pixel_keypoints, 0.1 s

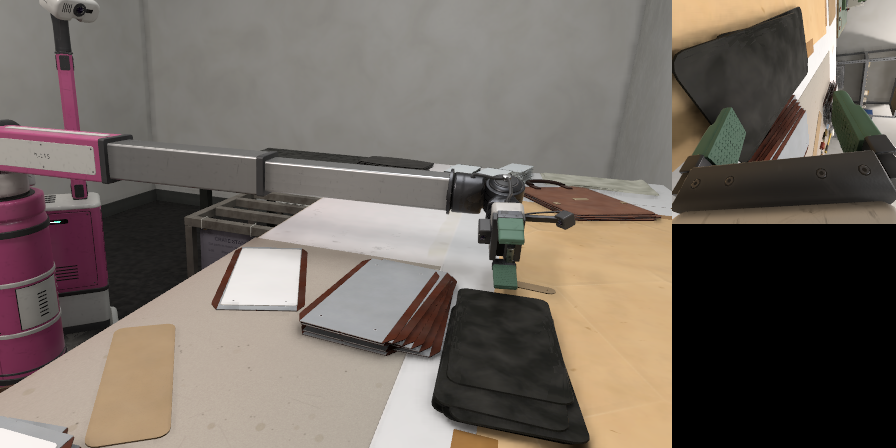R 287 61 831, -21 62 -75, -12 -78 -61, 92. Camera 377, 4 -95 -29

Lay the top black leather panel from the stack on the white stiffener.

R667499538664590526672512541
